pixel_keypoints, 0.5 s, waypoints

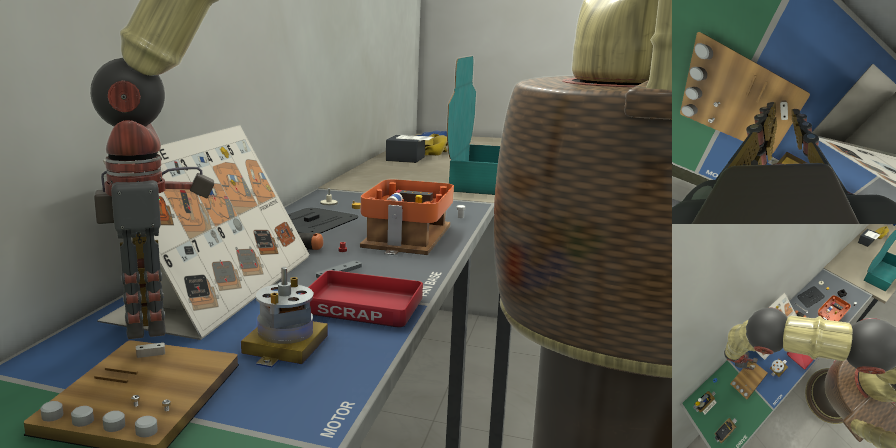R -242 116 860, 0 96 26, -27 -25 93, 25. Base. Camera 414, 0 -96 -27

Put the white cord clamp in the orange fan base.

R309537511315681512315659511
